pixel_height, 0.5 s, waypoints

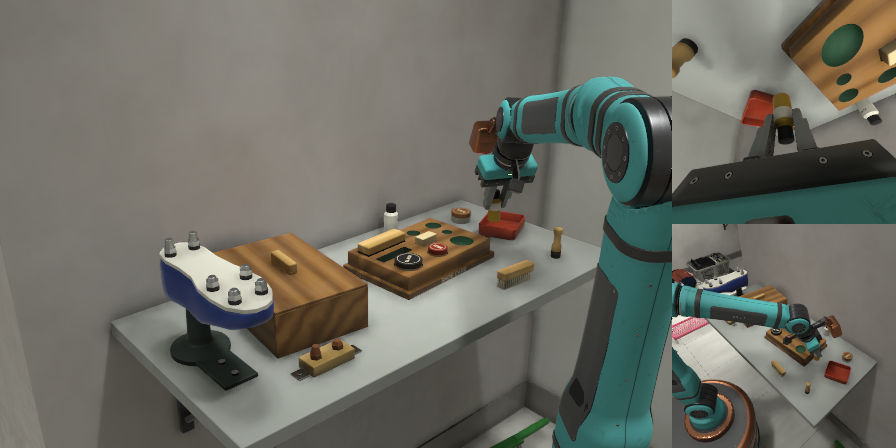R 327 534 1398, -8 89 44, -98 1 -20, 24. Camera 640, -1 38 92, 100 2 0

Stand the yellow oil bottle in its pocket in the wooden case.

R429203108499459501492
